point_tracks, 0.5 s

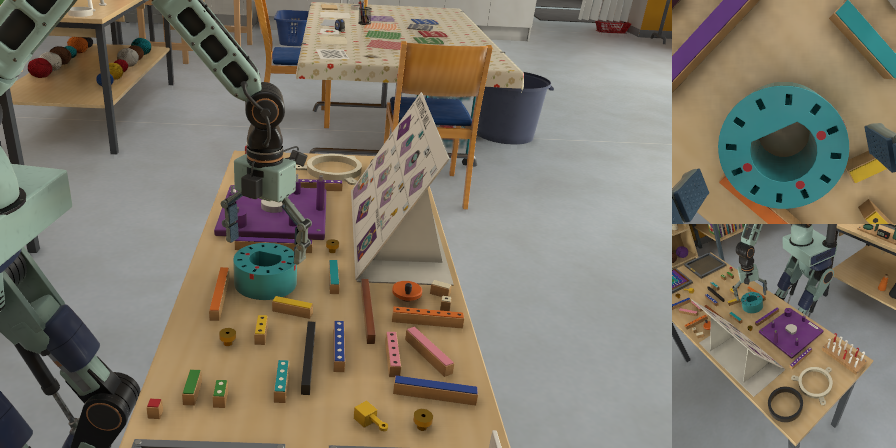R -133 50 1229, -5 89 45, 88 25 -41, 138. Base. Camera 686, 4 -89 -46
0: (264.1, 191.3, 1.175)
1: (230.1, 238.4, 1.261)
2: (300.2, 261.2, 1.197)
base: (0.000, 0.000, 0.000)

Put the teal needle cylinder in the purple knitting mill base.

0: (264.8, 207.4, 1.190)
1: (231.1, 252.9, 1.277)
2: (300.5, 276.1, 1.212)
